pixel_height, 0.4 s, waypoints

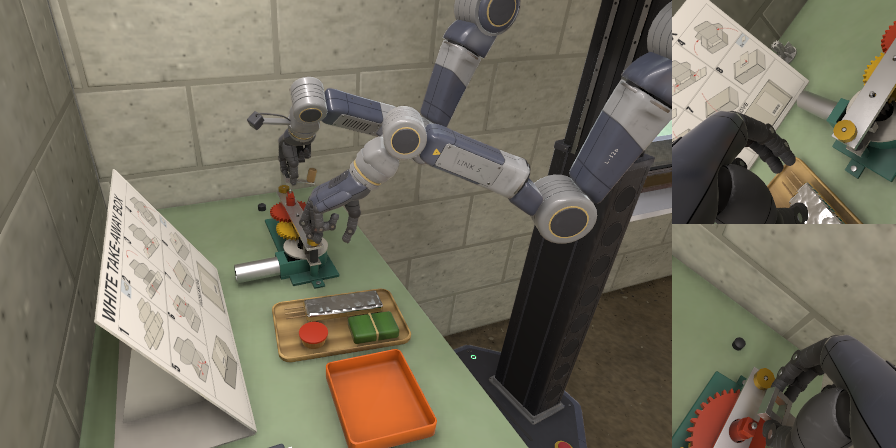R -102 451 982, 0 100 1, -32 -1 95, 23, tips 15 28 124, 23 66 125, 6 66 125, -10 40 61, -21 39 55. L -4 446 714, 0 100 0, 99 0 -11, 36, tips 15 -21 124, 24 -72 126, 7 -72 125, -10 -40 66, -22 -39 59. Base. Camera 601, 0 51 86, 100 -1 0

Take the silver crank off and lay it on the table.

R292167132500500500486t501515495i499492498m500491497r500500497l500501498 L331234155500500500501t500500500i500501500m500501500r500500500l500500500 B500500500
